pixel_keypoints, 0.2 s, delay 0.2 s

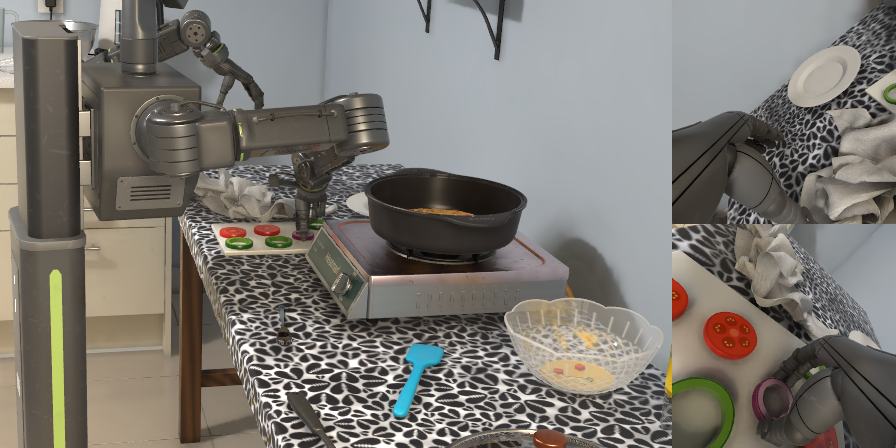R -68 15 2217, -5 96 29, -6 -29 96, 40, tips 12 11 105, 20 62 106, 5 65 105, -9 34 55, -18 33 50. L -218 -256 2390, -5 96 29, -93 6 -37, 81, tips 13 10 103, 18 -89 104, 3 -90 105, -11 -90 102, -24 -88 86. Base. Camera 682, 5 -96 -29

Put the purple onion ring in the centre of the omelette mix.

R469408496467496500467487493t501511499i499498498m500495499r500500497l501500498 L404248500381328500424327500 B500500500
